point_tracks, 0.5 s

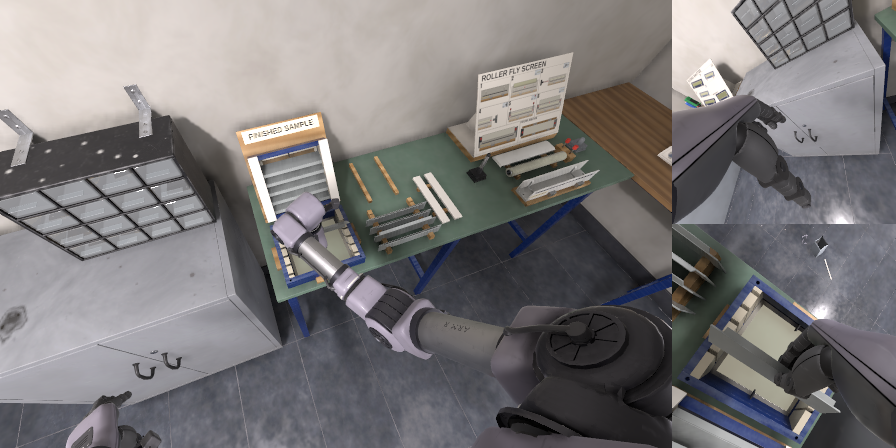R -66 29 918, -19 -17 97, 27 94 22, 0, tips 15 40 123, 21 52 125, 5 52 124, -12 43 55, -28 40 51. L -378 378 555, 0 53 85, 74 57 -35, 96, tips 15 12 123, 26 -105 124, 5 -106 125, -16 -106 122, -40 -102 103. Base. Head -48 58. Camera 887, 0 -53 -85
0: (319.2, 241.1, 0.802)
1: (313.1, 229.2, 0.916)
2: (314.9, 235.1, 0.920)
3: (0.015, 0.040, 0.123)
4: (0.021, 0.052, 0.125)
5: (0.005, 0.052, 0.124)
6: (-0.012, 0.043, 0.055)
7: (-0.028, 0.040, 0.051)
10: (89.6, 426.9, 0.453)
11: (150.7, 449.0, 0.534)
12: (119.8, 399.2, 0.575)
13: (0.015, 0.012, 0.123)
14: (0.026, -0.105, 0.124)
15: (0.005, -0.106, 0.125)
16: (-0.016, -0.106, 0.122)
17: (-0.040, -0.102, 0.103)
base: (0.000, 0.000, 0.000)
head: (-0.838, 1.013)

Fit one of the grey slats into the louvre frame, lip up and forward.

0: (318.4, 240.3, 0.813)
1: (312.8, 228.9, 0.927)
2: (314.6, 234.7, 0.931)
3: (0.018, 0.061, 0.114)
4: (0.020, 0.039, 0.119)
5: (0.005, 0.044, 0.120)
7: (-0.028, 0.041, 0.051)
10: (89.7, 426.8, 0.453)
11: (150.7, 448.9, 0.534)
12: (119.9, 399.1, 0.575)
head: (-0.836, 1.013)
